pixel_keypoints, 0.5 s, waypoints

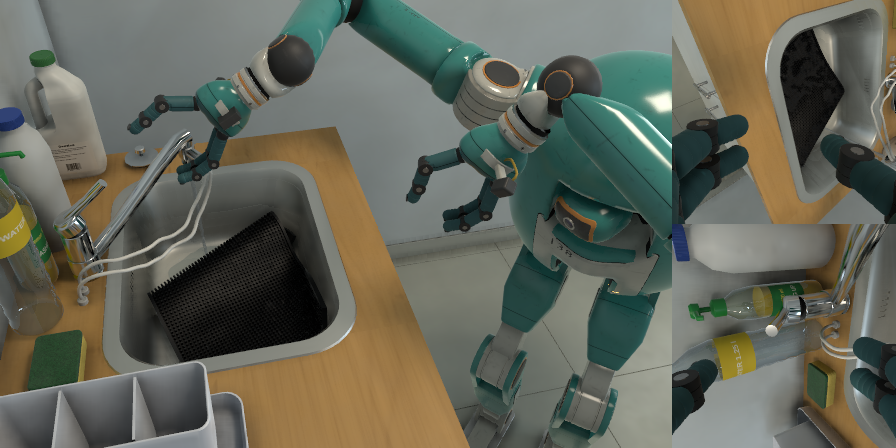R -261 -112 937, -83 54 13, 48 56 67, 90, tips 0 -54 146, 12 54 147, -12 53 147. L 137 -25 859, -58 58 58, -81 -48 -33, 48, tips 0 33 146, 12 -32 147, -12 -32 147. Camera 1601, 0 -75 -66

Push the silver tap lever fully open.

R436282493348313493393386494t500499500i500500500m500500500 L660389500579456501614489499t500500500i500500500m500499500
